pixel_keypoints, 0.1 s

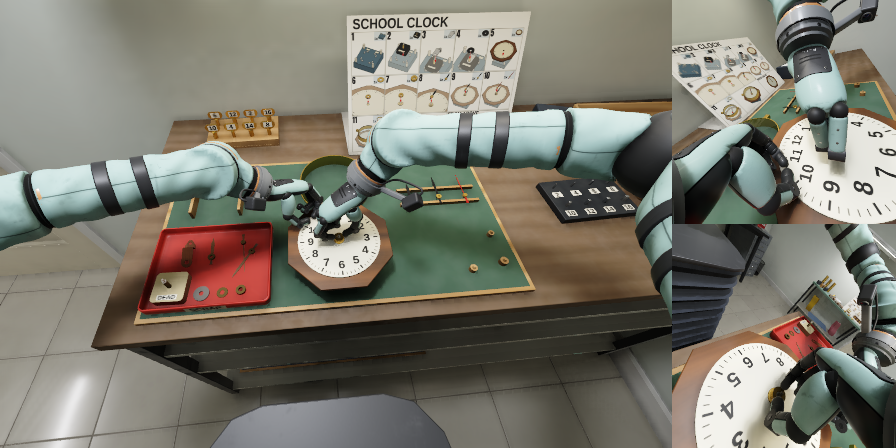R 3 24 537, 3 64 77, -96 22 -14, 6, tips 15 25 91, 15 50 92, 5 37 56. L -46 -5 565, 38 76 53, -64 63 -44, 0, tips 14 -31 90, 15 -48 92, 5 -37 62. Base. Head -5 46. Camera 521, 1 -58 -81

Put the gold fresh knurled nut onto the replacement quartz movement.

R499449499506517501496521503t500504498i501496498m500500501 L446414502471502500480489504t500501500i500501500m500500501 B500500500
